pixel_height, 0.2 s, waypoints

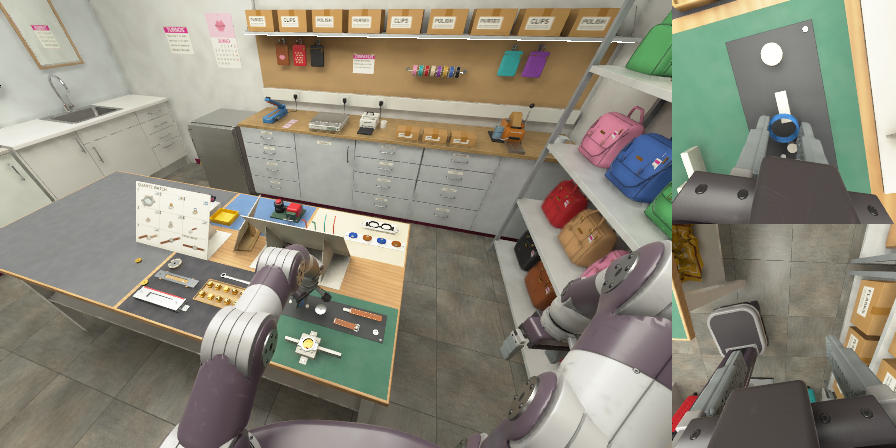R 458 621 262, 0 100 0, 100 0 -7, 94. L -139 833 546, -27 96 10, 64 10 76, 34. Base. Camera 874, 0 64 77, 100 0 0

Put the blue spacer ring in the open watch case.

R528353253 L299303059496500495466 B500500500
